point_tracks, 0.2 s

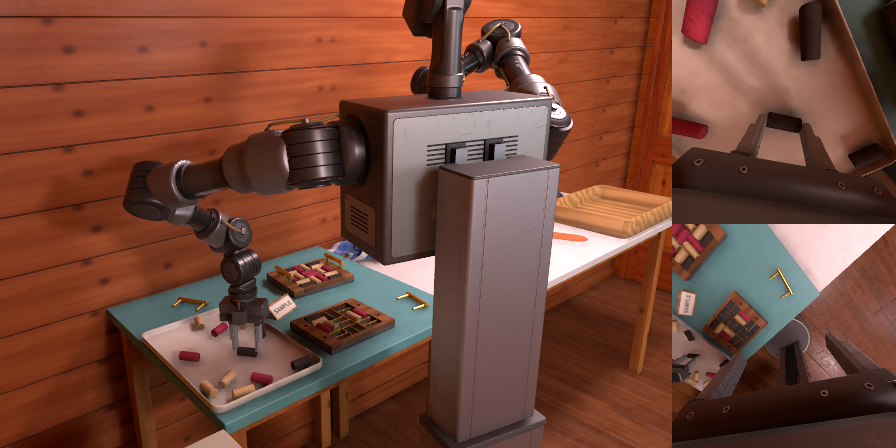R 226 -72 1518, 1 95 31, 99 -6 16, 110. L -219 298 1435, 2 95 32, 99 4 -17, 47. Base. Camera 766, -1 -95 -32
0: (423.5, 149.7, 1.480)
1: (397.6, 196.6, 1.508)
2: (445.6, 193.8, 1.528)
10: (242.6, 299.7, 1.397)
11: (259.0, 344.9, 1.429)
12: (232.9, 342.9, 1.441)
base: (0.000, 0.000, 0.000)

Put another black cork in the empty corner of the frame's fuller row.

0: (423.3, 149.7, 1.481)
1: (397.5, 196.6, 1.509)
2: (445.5, 193.8, 1.529)
10: (242.4, 297.9, 1.396)
11: (257.0, 343.0, 1.429)
12: (234.6, 341.3, 1.438)
